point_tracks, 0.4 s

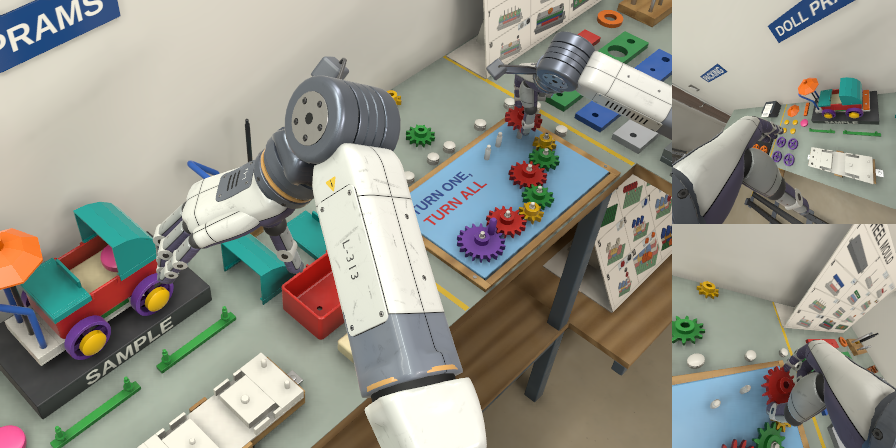R 332 -195 1564, -1 68 74, -5 -74 68, 35, tips 15 12 125, 15 79 125, 7 45 63, -10 42 56, -22 42 51. L -100 34 860, -1 68 73, 100 7 -5, 96, tips 15 12 123, 21 -106 124, 4 -106 125, -13 -107 122, -28 -104 102. Base. Camera 1074, 1 -68 -73
0: (533.0, 59.2, 1.476)
1: (524.1, 124.0, 1.546)
2: (518.3, 104.0, 1.583)
3: (0.015, 0.012, 0.125)
4: (0.015, 0.079, 0.125)
5: (0.007, 0.045, 0.063)
6: (-0.010, 0.042, 0.056)
7: (-0.022, 0.042, 0.051)
10: (223.4, 168.7, 0.772)
11: (292.0, 261.9, 0.857)
12: (175.0, 253.0, 0.863)
13: (0.015, 0.012, 0.123)
14: (0.021, -0.106, 0.124)
15: (0.004, -0.106, 0.125)
16: (-0.013, -0.107, 0.122)
17: (-0.028, -0.104, 0.102)
base: (0.000, 0.000, 0.000)

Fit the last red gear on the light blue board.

0: (529.3, 61.5, 1.478)
1: (522.7, 122.8, 1.554)
2: (518.4, 108.4, 1.580)
3: (0.016, 0.025, 0.123)
4: (0.016, 0.067, 0.124)
5: (0.007, 0.045, 0.062)
10: (223.3, 168.8, 0.772)
11: (292.0, 261.9, 0.857)
12: (174.9, 253.1, 0.863)
